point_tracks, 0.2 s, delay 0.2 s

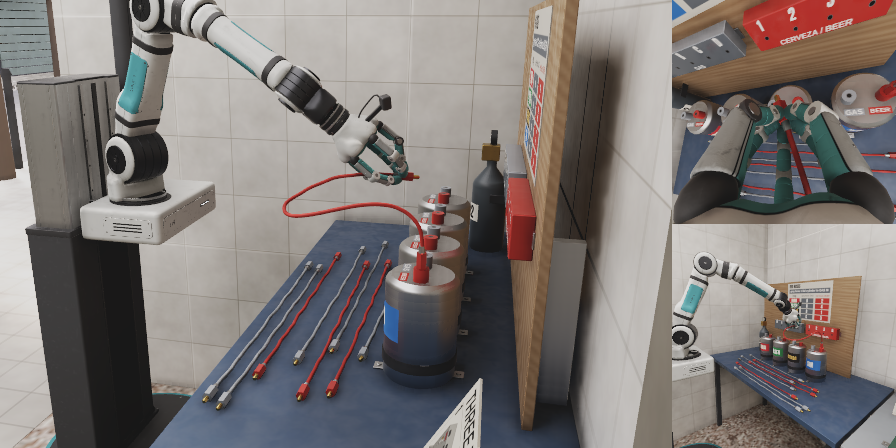R 122 -101 1278, 76 60 23, -62 78 1, 12, tips 0 -13 145, 12 -4 146, 8 12 146, -9 12 146, -12 -4 146. Base. Camera 635, 0 -96 -29
0: (350.9, 133.1, 1.251)
1: (402.0, 165.4, 1.278)
2: (391.9, 178.1, 1.278)
3: (0.000, -0.013, 0.145)
4: (0.012, -0.004, 0.146)
5: (0.008, 0.012, 0.146)
6: (-0.009, 0.012, 0.146)
7: (-0.012, -0.004, 0.146)
base: (0.000, 0.000, 0.000)

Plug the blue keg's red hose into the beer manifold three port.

0: (393.7, 151.4, 1.194)
1: (449.4, 184.6, 1.199)
2: (442.8, 193.1, 1.205)
3: (0.000, -0.002, 0.139)
4: (-0.003, 0.002, 0.136)
5: (-0.002, -0.002, 0.136)
6: (0.001, -0.002, 0.136)
7: (0.004, 0.002, 0.136)
